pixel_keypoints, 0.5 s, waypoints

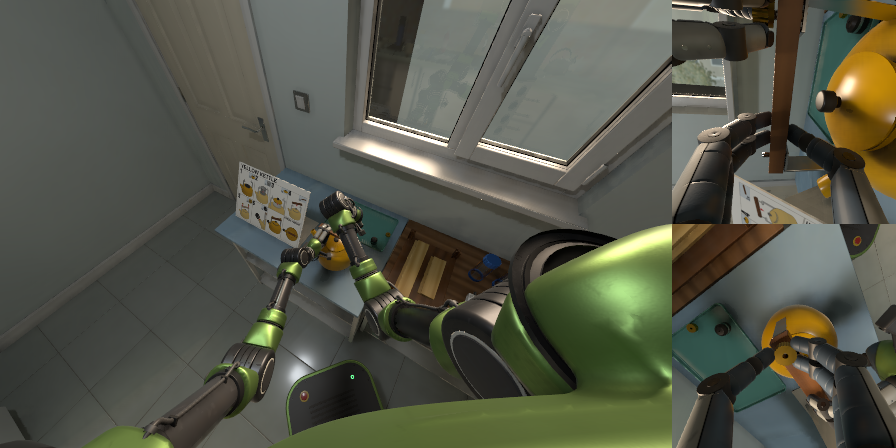R 56 50 903, 1 61 79, -84 43 -33, 16, tips 0 -18 145, 12 16 146, -12 16 146. L -31 32 957, 51 -60 61, -6 68 73, 11, tips 0 9 142, 12 -19 147, -12 -19 147. Base. Head -18 52. Camera 950, 0 -61 -79

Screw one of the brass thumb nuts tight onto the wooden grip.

R514489501513514502512520502t500508497i500494498m500494499 L476540505492514502492510512t500490495i500519493m500519493 B500500500
